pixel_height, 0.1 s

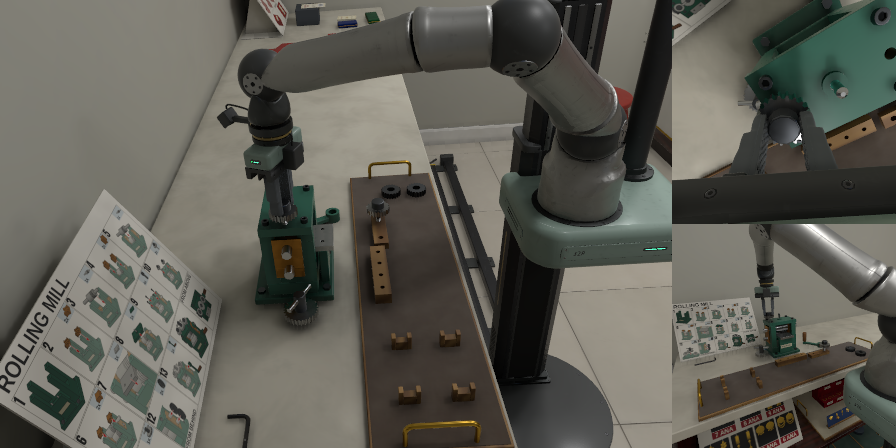R -127 506 823, 0 100 0, 41 0 91, 27. Base. Camera 718, -4 56 83, 100 7 0

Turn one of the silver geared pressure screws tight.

R281202212500555500473 B500500500
